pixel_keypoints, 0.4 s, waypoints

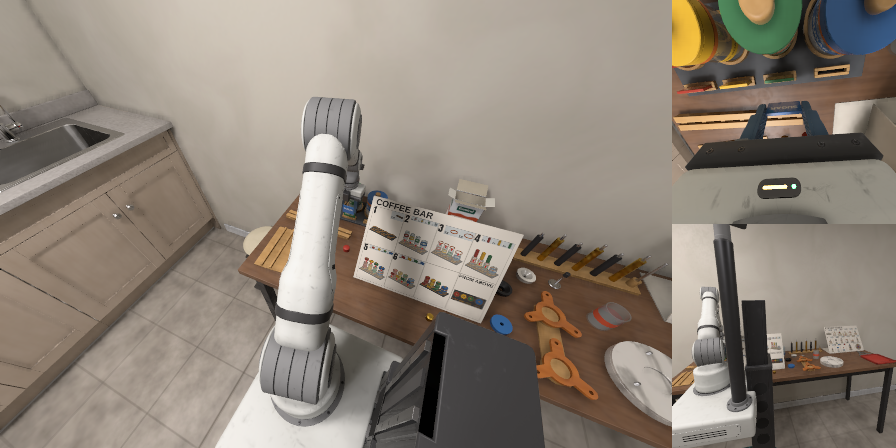R 50 -66 958, 1 64 77, 91 31 -28, 49. Base. Head -66 47. Camera 757, 0 -68 -73

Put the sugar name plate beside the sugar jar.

R535447511526477508539483512 B500500500 E500500
